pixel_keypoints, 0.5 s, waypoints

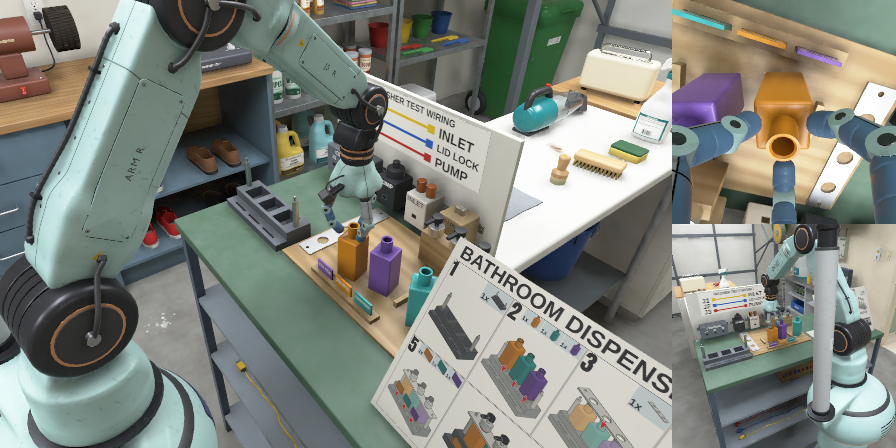R 35 6 938, -1 81 58, -40 -54 74, 38, tips 0 -27 147, 24 14 147, -23 13 147. Base. Camera 679, 1 -81 -59

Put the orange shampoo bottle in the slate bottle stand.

R519423500523513505512494495t500507500i495497500m505497500 B500500500
